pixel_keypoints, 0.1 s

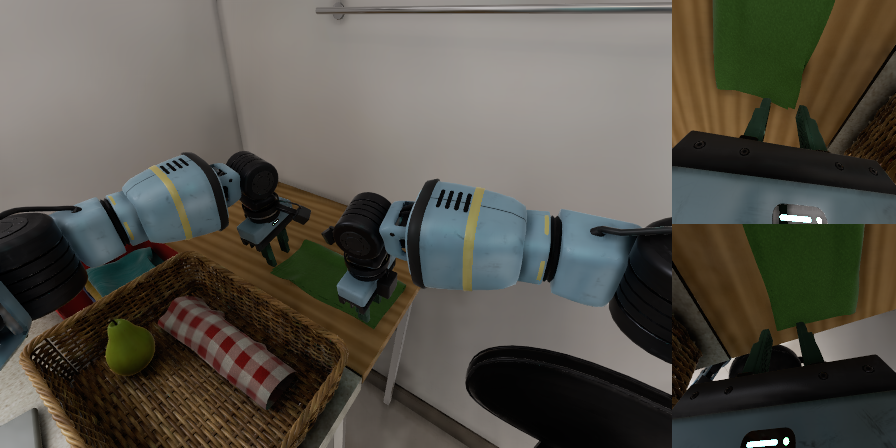R 63 151 552, 11 72 69, 55 -62 56, 34. L -128 66 662, 9 73 68, -52 62 -59, 35. Base. Head 10 35. Camera 1392, 0 -82 -57

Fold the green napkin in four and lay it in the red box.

R537549456532629467548591471 L435465471439544467454516479 E500499
